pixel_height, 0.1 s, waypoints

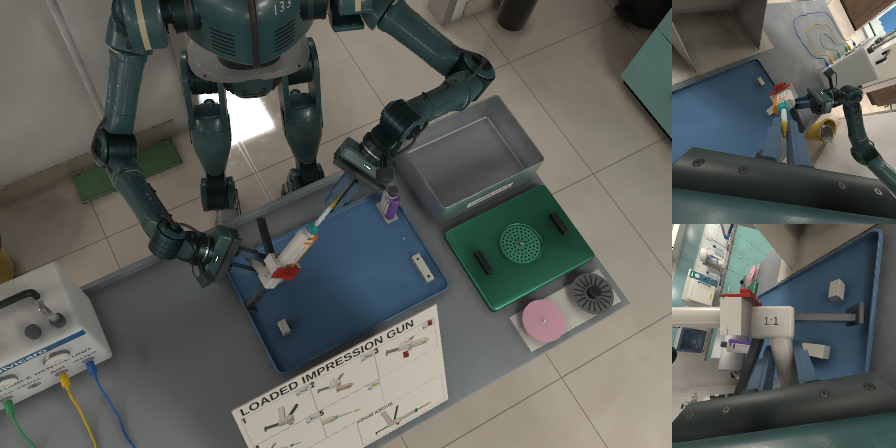R -68 1365 500, 87 49 -5, -40 66 -63, 26. L 78 1189 571, -53 70 -47, -84 -39 38, 9. Base. Camera 1471, 6 91 40, 100 -7 0

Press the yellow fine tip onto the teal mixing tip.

R261262112499499498475 L332202278500500500491 B500500500
